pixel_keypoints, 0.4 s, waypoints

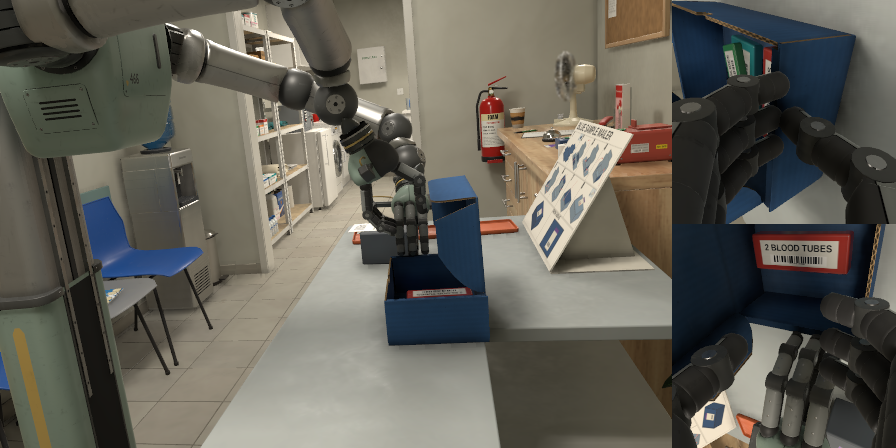R 124 -17 1026, 53 82 21, -84 49 24, 45, tips 0 -32 145, 23 31 147, 0 31 146, -23 30 146. L 151 50 1114, -3 80 -60, 17 60 79, 0, tips 0 6 144, 23 -6 147, 0 -8 147, -23 -6 147. Base. Camera 393, -10 -97 -22

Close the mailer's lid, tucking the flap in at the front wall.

R533414503582486504554509502t500500500i500501500m500499500r500499500 L573471500576546501575538501t500498499i500505498m500504498r500505498 B500500500
